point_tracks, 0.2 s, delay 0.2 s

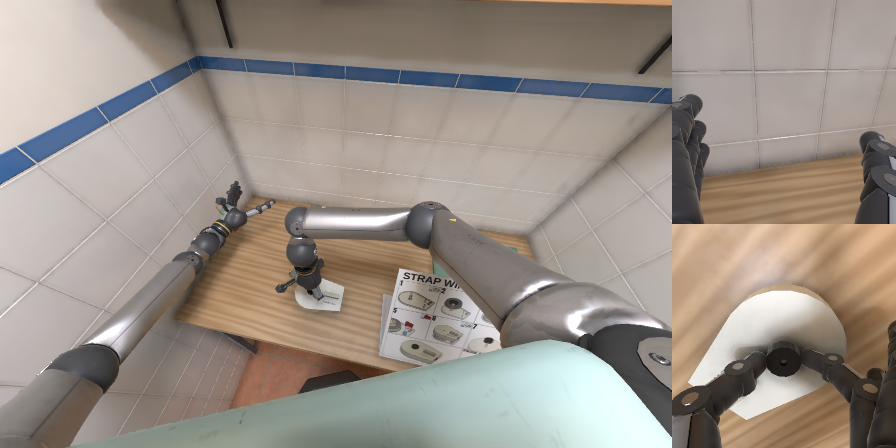R -83 215 739, 1 63 78, -63 -60 50, 26, tips 0 -23 144, 23 88 140, 0 21 146, -23 81 144. L -297 -101 807, 42 -72 55, 91 36 -22, 126, tips 0 76 145, 23 -74 147, 0 -74 147, -23 -74 147. Camera 765, 0 -63 -77
0: (305.9, 271.3, 0.646)
1: (314.0, 293.5, 0.727)
2: (306.0, 283.0, 0.751)
3: (0.000, -0.023, 0.144)
4: (0.023, 0.088, 0.140)
5: (0.000, 0.021, 0.146)
6: (-0.023, 0.081, 0.144)
10: (229.8, 218.5, 0.740)
11: (269.6, 201.9, 0.790)
12: (236.2, 188.3, 0.823)
13: (0.000, 0.076, 0.145)
14: (0.023, -0.074, 0.147)
15: (0.000, -0.074, 0.147)
16: (-0.023, -0.074, 0.147)

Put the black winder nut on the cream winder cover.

0: (305.8, 270.7, 0.644)
1: (319.2, 289.3, 0.733)
2: (300.7, 286.3, 0.740)
3: (0.000, -0.031, 0.144)
4: (0.023, 0.099, 0.132)
5: (0.000, 0.029, 0.146)
6: (-0.023, 0.098, 0.133)
